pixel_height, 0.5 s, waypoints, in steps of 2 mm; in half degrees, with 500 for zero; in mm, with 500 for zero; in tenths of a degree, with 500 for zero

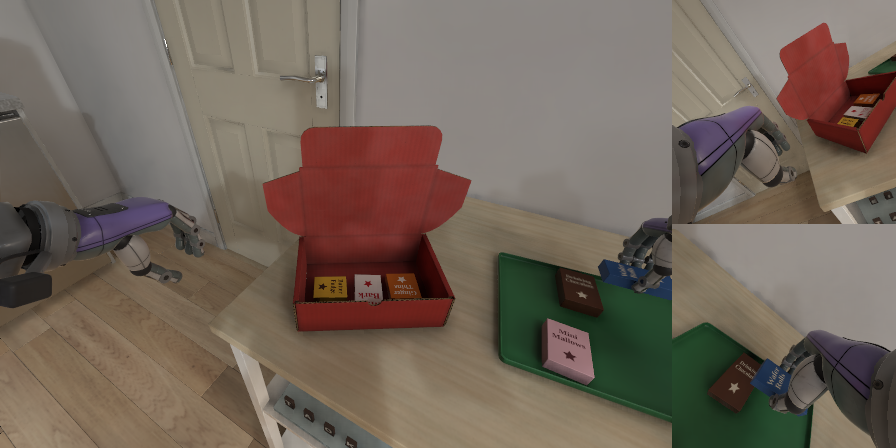R 495 355 341, 0 100 0, 38 0 93, 35, tips 16 20 125, 21 70 125, 4 70 126, -13 69 122. L -211 283 295, 19 95 25, -39 31 -87, 26, tips 15 -26 125, 21 -67 125, 4 -67 125, -12 -68 121. Base. Camera 1196, 0 60 80, 100 0 0

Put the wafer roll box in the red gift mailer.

R559268425499434500485t500517497i500492498m500494499r500497499 L183260456t501500500i500500500m500500500r500500500 B500500500
